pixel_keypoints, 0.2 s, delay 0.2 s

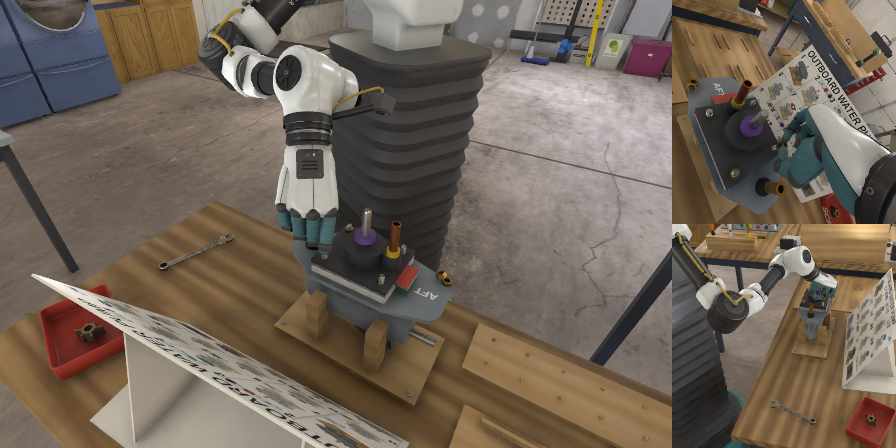R -19 29 527, -1 79 61, 5 61 -79, 2, tips 17 34 106, 19 58 108, 7 45 64, -10 42 58, -22 41 52. Base. Camera 562, 1 -79 -61

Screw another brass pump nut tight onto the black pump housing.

R485431519486533513487545520t501503500i500495498r500501499l500500500 B500500500
